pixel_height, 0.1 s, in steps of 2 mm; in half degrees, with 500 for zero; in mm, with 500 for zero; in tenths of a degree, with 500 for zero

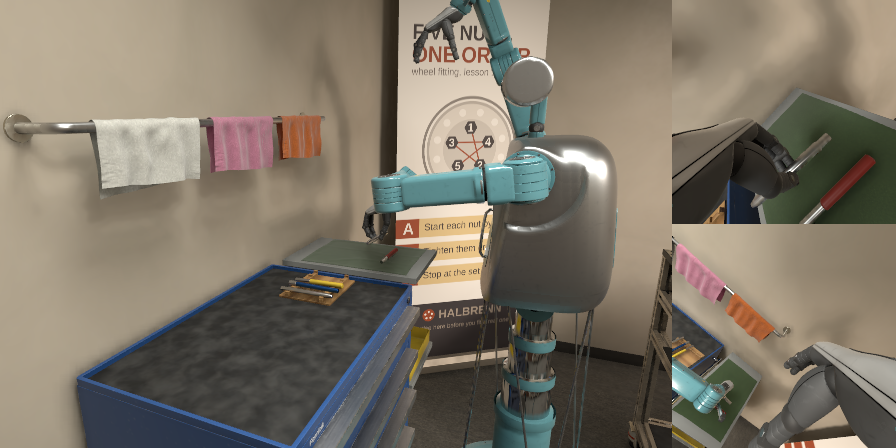R 297 -157 1383, 0 100 0, -89 0 46, 96, tips 15 -12 123, 21 106 124, 4 106 125. L 134 398 1412, 0 100 0, 86 0 -51, 9, tips 15 -35 124, 20 -59 125, 5 -59 125. Base. Camera 1439, 0 24 97, 100 1 0

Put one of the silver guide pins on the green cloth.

R435056798 L379237514500491500491t501483494i500511496m500506497 B500500500
